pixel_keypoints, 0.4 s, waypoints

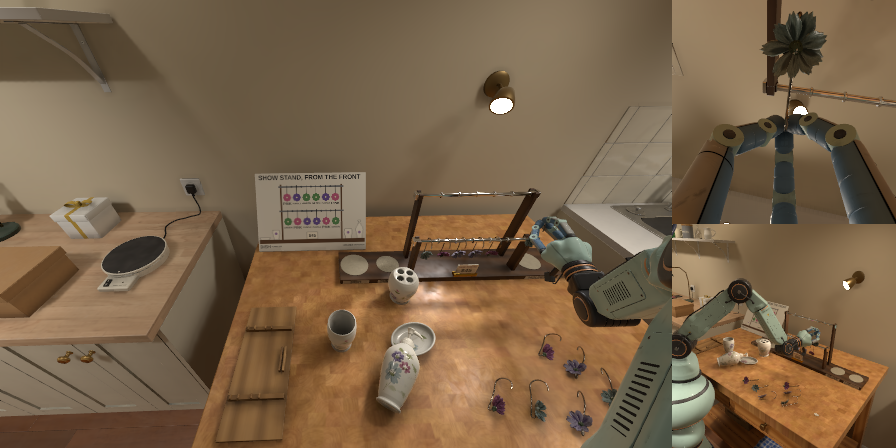R 582 0 683, 14 -68 72, -90 -39 -20, 0, tips 0 -7 146, 8 5 147, -6 4 146. Base. Camera 684, 0 -79 -61

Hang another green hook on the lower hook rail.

R714520576694478569688473565t500503498i496497497m503499499 B500500500
